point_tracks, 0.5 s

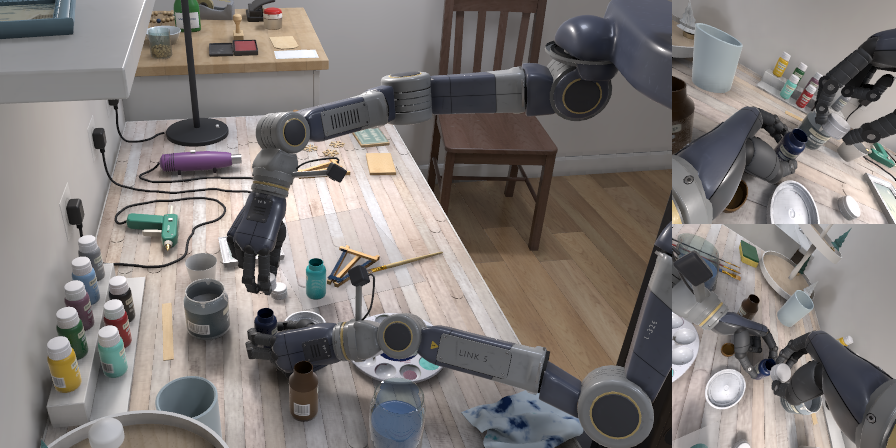R -111 90 1081, -2 85 53, -33 49 -81, 23, tips 15 27 124, 25 66 125, 6 66 125, -10 43 56, -22 42 51. L -113 178 1101, -58 -3 81, 78 -29 55, 32, tips 15 -23 124, 24 -70 125, 6 -70 125, -11 -43 56, -22 -42 51. Camera 768, 2 -85 -53
0: (263.0, 214.8, 1.018)
1: (271.3, 271.1, 1.099)
2: (260.3, 286.2, 1.064)
3: (0.015, 0.027, 0.124)
4: (0.025, 0.066, 0.125)
5: (0.006, 0.066, 0.125)
6: (-0.010, 0.043, 0.056)
7: (-0.022, 0.042, 0.051)
10: (306.7, 344.6, 1.004)
11: (279.5, 325.5, 1.116)
12: (253.1, 337.5, 1.087)
13: (0.015, -0.023, 0.124)
14: (0.024, -0.070, 0.125)
15: (0.006, -0.070, 0.125)
16: (-0.011, -0.043, 0.056)
17: (-0.022, -0.042, 0.051)

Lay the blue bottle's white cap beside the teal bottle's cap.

0: (271.0, 231.0, 1.101)
1: (278.7, 285.5, 1.174)
2: (267.2, 293.1, 1.155)
3: (0.018, 0.049, 0.117)
4: (0.022, 0.053, 0.121)
5: (0.006, 0.055, 0.121)
6: (-0.011, 0.042, 0.056)
10: (307.0, 344.0, 1.005)
11: (285.3, 322.5, 1.122)
12: (247.6, 339.6, 1.082)
13: (0.015, -0.012, 0.124)
14: (0.024, -0.081, 0.125)
15: (0.006, -0.080, 0.125)
16: (-0.011, -0.041, 0.062)
17: (-0.021, -0.040, 0.056)
